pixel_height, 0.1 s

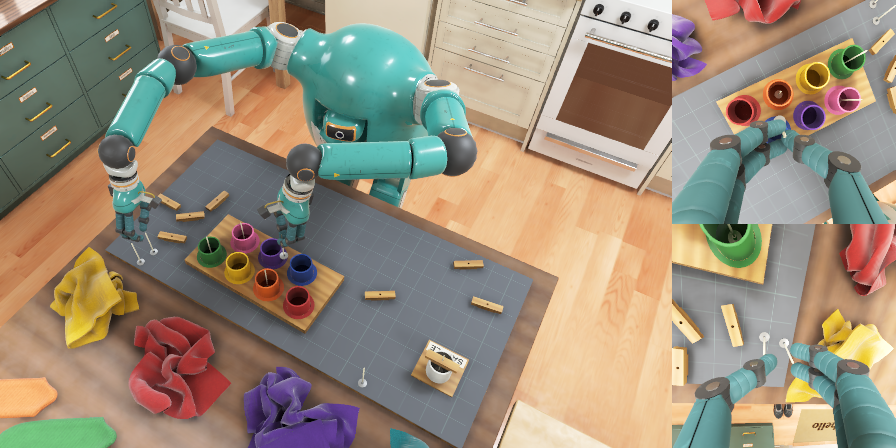R -467 1072 800, -4 99 -15, -30 -15 -94, 13, tips 0 -16 145, 12 15 146, -12 14 146. L -108 999 732, -23 97 -4, -49 -8 87, 0, tips 0 6 145, 12 -6 146, -12 -3 146. Base. Camera 1207, 1 79 61, 100 -1 0

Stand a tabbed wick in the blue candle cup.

R126234128498497502501t500500500i500500500m500500500 L298236184501500499500t500498499i500503499m500502499 B500500500
